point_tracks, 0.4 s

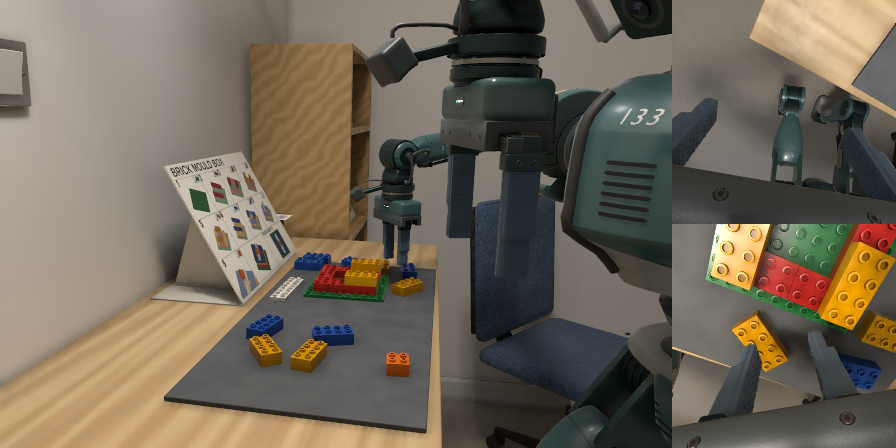R 123 66 1123, -1 98 21, -43 -19 88, 42. L 115 12 428, -1 98 20, -8 -20 98, 110. Base. Camera 368, 2 -98 -20
0: (396.1, 197.6, 1.098)
1: (402.5, 258.5, 1.096)
2: (386.5, 251.2, 1.151)
10: (492.0, 82.2, 0.404)
11: (456.3, 222.2, 0.492)
12: (513.8, 261.0, 0.365)
base: (0.000, 0.000, 0.000)

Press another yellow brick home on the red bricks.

0: (409.2, 212.7, 1.083)
1: (419.1, 273.7, 1.085)
2: (395.4, 267.1, 1.130)
10: (491.9, 82.3, 0.404)
11: (456.2, 222.3, 0.492)
12: (513.6, 261.2, 0.365)
